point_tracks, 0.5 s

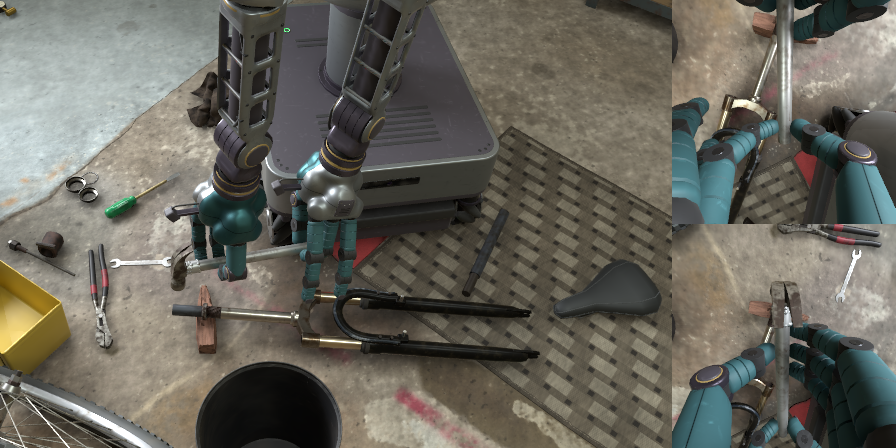R -231 72 1484, -22 61 76, -35 -78 52, 15, tips 0 -26 231, 37 17 235, 0 17 235, -37 17 235. L -67 43 1544, -31 68 66, -36 -73 58, 15, tips 0 24 231, 37 -125 232, 0 -20 234, -37 -125 232. Camera 1402, 7 -64 -76
0: (227.4, 222.3, 1.392)
1: (223.4, 265.6, 1.474)
2: (218.6, 251.7, 1.493)
3: (0.000, -0.026, 0.231)
4: (0.037, 0.017, 0.235)
5: (0.000, 0.017, 0.235)
6: (-0.037, 0.017, 0.235)
10: (320.3, 203.4, 1.465)
11: (300.5, 237.0, 1.554)
12: (306.2, 249.5, 1.534)
13: (0.000, 0.024, 0.231)
14: (0.037, -0.125, 0.232)
15: (0.000, -0.020, 0.234)
16: (-0.037, -0.125, 0.232)

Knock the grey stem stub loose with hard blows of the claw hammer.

0: (227.4, 221.5, 1.391)
1: (224.3, 268.3, 1.468)
2: (217.4, 247.8, 1.495)
3: (0.000, -0.036, 0.232)
4: (0.037, 0.031, 0.234)
5: (0.000, 0.031, 0.235)
6: (-0.037, 0.031, 0.235)
10: (320.3, 203.5, 1.465)
11: (301.9, 239.7, 1.550)
12: (305.1, 246.8, 1.539)
13: (0.000, 0.005, 0.224)
14: (0.037, -0.124, 0.232)
15: (0.000, 0.008, 0.222)
16: (-0.037, -0.124, 0.233)
